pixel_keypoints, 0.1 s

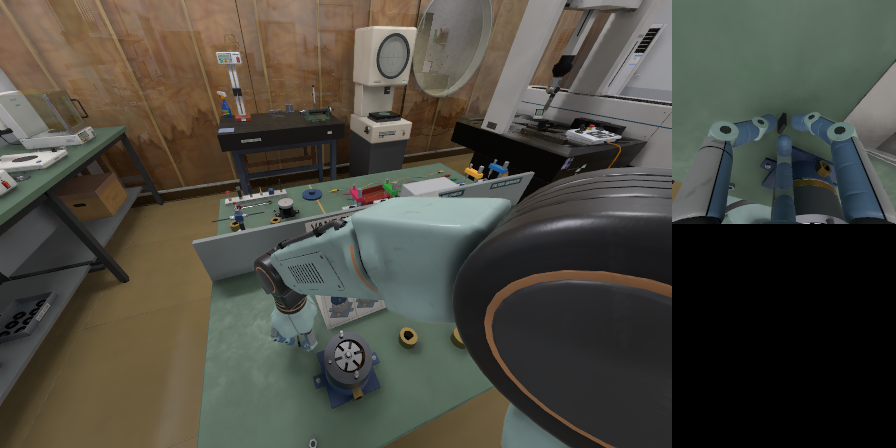R -87 269 531, 0 79 62, 95 -19 25, 20, tips 0 -18 146, 16 9 146, -15 9 147. Base. Camera 571, 0 -79 -62

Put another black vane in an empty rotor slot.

R457626500455671502470665498t500502500i498499500m502499500 B500500500
